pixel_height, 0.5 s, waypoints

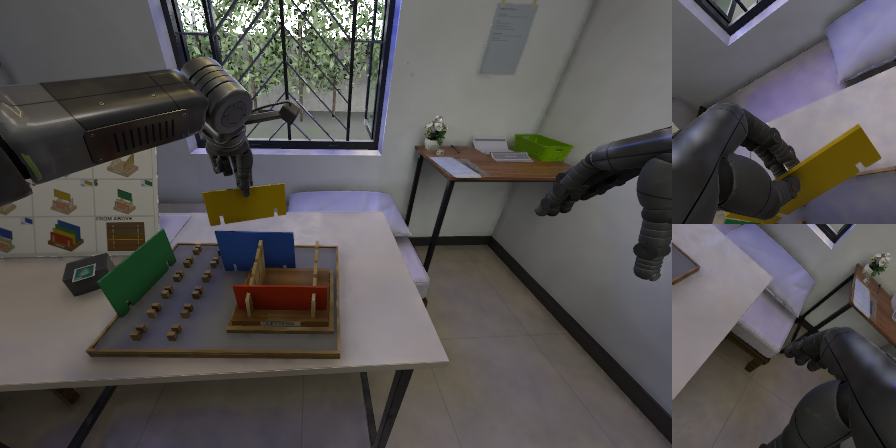R 294 156 240, 0 100 0, -12 0 99, 96, tips 15 -12 123, 21 106 124, 4 106 125, -13 107 122, -28 104 102. L -183 235 493, -2 100 6, 34 6 -94, 0, tips 15 -39 123, 23 -53 125, 6 -53 125, -10 -42 56, -22 -42 51. Base. Camera 434, 2 54 84, 100 -3 0

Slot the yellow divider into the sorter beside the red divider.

R588232277500500500500 L275223203503540499500t502486495i498506497m499506497r500500500l501500500
